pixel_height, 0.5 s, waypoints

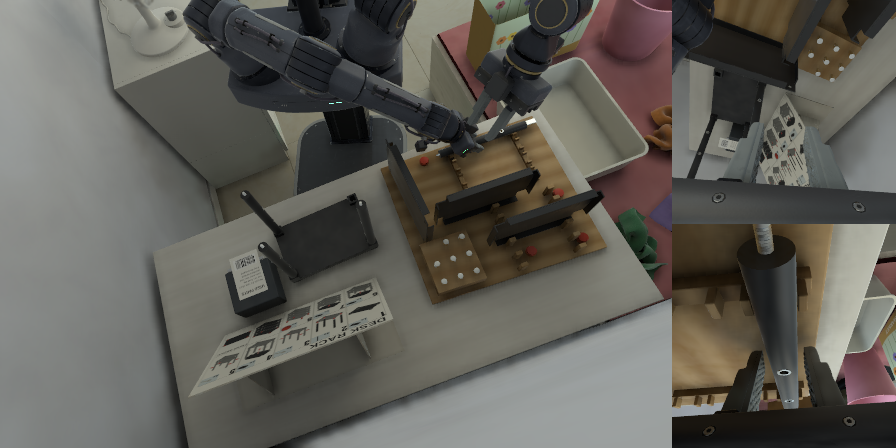R 202 1060 609, 55 82 17, -29 0 96, 34. L 153 707 438, -37 89 -27, 59 0 -81, 34. Base. Camera 1092, -16 93 35, 99 17 0

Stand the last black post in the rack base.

R474141031499501501466 L483125385500499500500 B500500500
